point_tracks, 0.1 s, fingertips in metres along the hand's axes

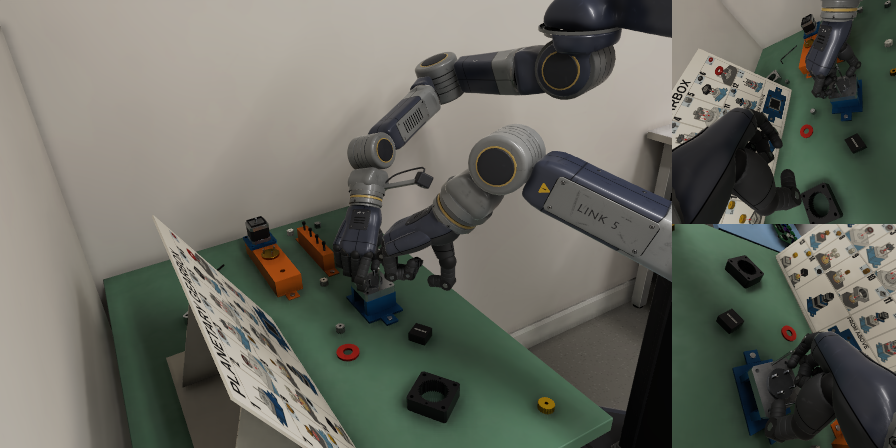R 62 106 971, 10 89 45, -34 46 -82, 27, tips 16 17 106, 16 76 108, 6 43 74, -10 41 64, -22 39 59. L 113 85 745, 9 88 47, 87 16 -46, 17, tips 17 -24 106, 17 -70 107, 6 -43 75, -10 -40 66, -21 -39 59. Base. Camera 607, -9 -88 -47
0: (363.9, 222.7, 0.917)
1: (372.6, 274.3, 0.991)
2: (365.2, 288.6, 0.952)
3 thumb: (0.016, 0.017, 0.106)
4 index: (0.016, 0.076, 0.108)
5 middle: (0.006, 0.043, 0.074)
6 ring: (-0.010, 0.041, 0.064)
7 little: (-0.022, 0.039, 0.059)
10: (414.7, 207.2, 0.689)
11: (428.7, 287.2, 0.736)
12: (403.6, 281.4, 0.754)
13 thumb: (0.017, -0.024, 0.106)
14 index: (0.017, -0.070, 0.107)
15 middle: (0.006, -0.043, 0.075)
16 ring: (-0.010, -0.040, 0.066)
17 little: (-0.021, -0.039, 0.059)
base: (0.000, 0.000, 0.000)

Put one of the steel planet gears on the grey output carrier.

0: (363.4, 215.3, 0.910)
1: (372.2, 267.7, 0.984)
2: (364.7, 282.0, 0.945)
6 ring: (-0.010, 0.041, 0.065)
10: (414.7, 207.2, 0.689)
11: (428.8, 287.1, 0.736)
12: (403.5, 281.3, 0.754)
16 ring: (-0.010, -0.041, 0.065)
